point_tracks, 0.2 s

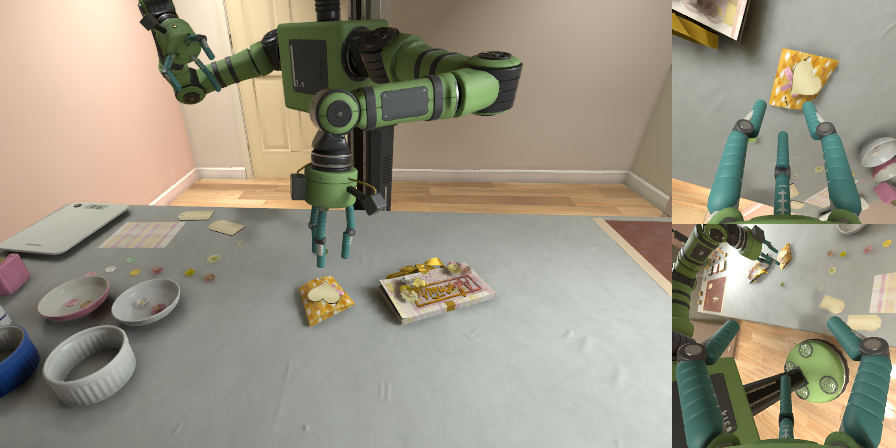R -294 -322 798, 55 81 -19, -82 48 -32, 102. L -15 48 609, -5 93 36, -31 32 -89, 49. Camera 412, -4 -86 -50
0: (177.9, 40.6, 0.821)
1: (227.9, 69.3, 0.817)
2: (176.8, 88.8, 0.779)
10: (329.5, 182.8, 0.566)
11: (319.3, 259.9, 0.578)
12: (332.8, 243.9, 0.639)

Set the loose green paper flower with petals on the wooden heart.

0: (177.9, 40.6, 0.821)
1: (227.9, 69.4, 0.817)
2: (176.8, 88.8, 0.778)
10: (338.5, 170.8, 0.613)
11: (320.4, 241.3, 0.614)
12: (337.3, 233.2, 0.674)
